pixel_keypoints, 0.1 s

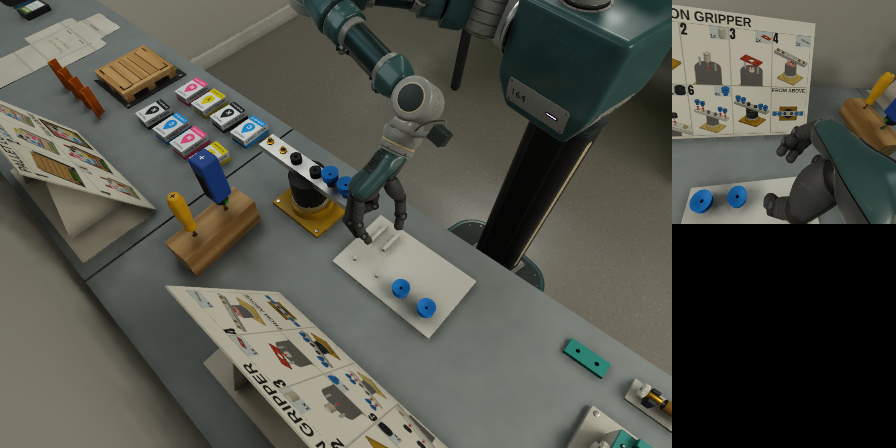R 80 9 724, 22 85 48, -94 32 -14, 46, tips 15 16 124, 24 77 125, 6 77 125, -10 40 65, -22 39 59. Base. Camera 765, -6 -57 -82

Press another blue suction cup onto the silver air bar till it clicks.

R543458527570535525540553524t500499500i500499500m500500500r500500501l500500500
